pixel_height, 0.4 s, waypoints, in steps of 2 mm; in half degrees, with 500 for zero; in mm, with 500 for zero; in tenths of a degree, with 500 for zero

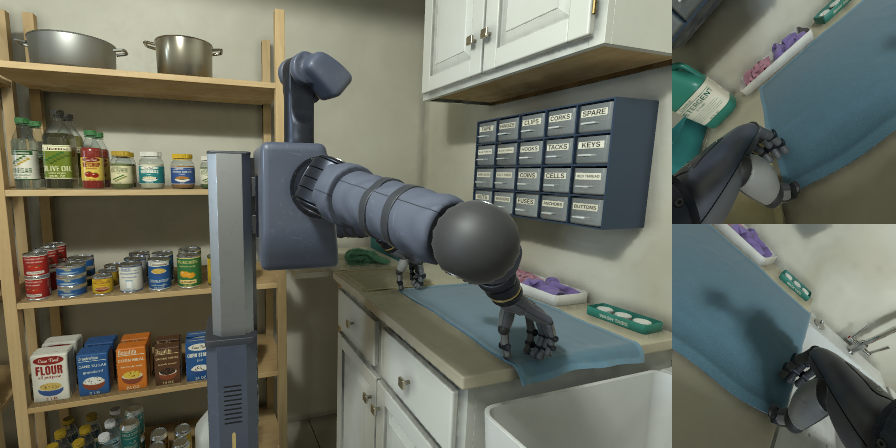R 379 360 747, 0 100 0, 95 0 31, 41, tips 15 19 124, 21 75 125, 4 75 125, -12 75 122, -28 77 109. L 241 360 1196, 0 100 0, -95 0 -32, 41, tips 15 -19 125, 21 -75 125, 4 -75 125, -12 -76 122, -27 -78 110. Base. Camera 1286, 0 13 99, 100 -1 0

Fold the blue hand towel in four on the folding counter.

R517351462500500500499t500500500i500500500m500499500r500500500 L409287460t500500500i500500500m500500500r500500500l500500500 B500500501
